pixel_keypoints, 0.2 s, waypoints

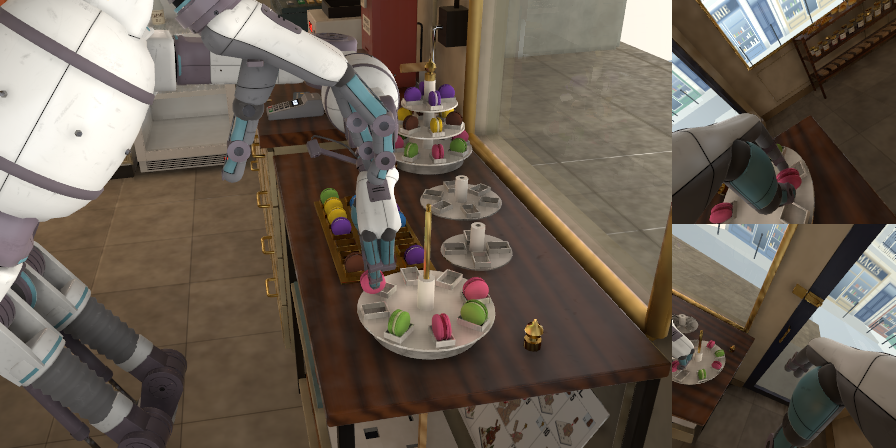R -32 -61 668, 3 88 47, 100 -4 1, 119, tips 21 -14 152, 30 130 154, 6 130 155. L 63 80 1110, 3 88 48, -17 -47 87, 9, tips 21 -37 153, 24 -76 155, 9 -56 80. Base. Camera 1563, -4 -88 -47

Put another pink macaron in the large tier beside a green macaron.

R460229500399411501536404500t500500500i500500500m500500500 L538489482537580478540590485t500493499i501507498m500500500
